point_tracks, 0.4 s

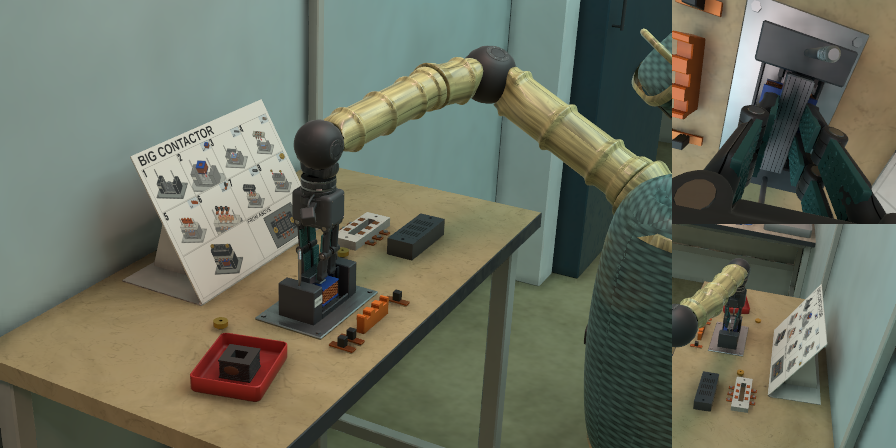R -33 74 1948, -1 92 40, -86 -21 46, 22. Camera 937, 1 -92 -40
0: (317.3, 202.6, 1.901)
1: (326.7, 266.2, 1.939)
2: (307.1, 261.0, 1.958)

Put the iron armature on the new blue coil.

0: (317.4, 207.8, 1.905)
1: (323.9, 270.4, 1.946)
2: (310.0, 266.7, 1.959)
